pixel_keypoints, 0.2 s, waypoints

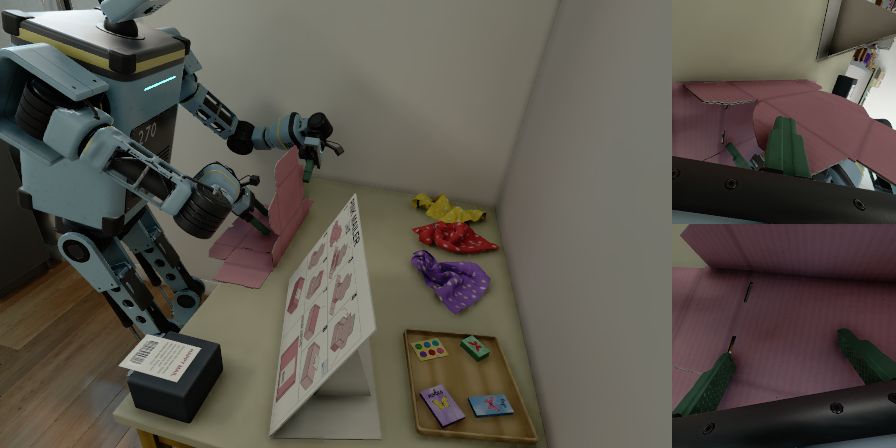R -225 -9 1227, 61 62 50, 17 52 -84, 108. L -95 -147 1234, -20 90 -38, -6 -40 -91, 0. Base. Camera 652, 7 -86 -51

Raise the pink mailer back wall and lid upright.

R403462503430485499429514506 L486381507480429524481432525 B500500500
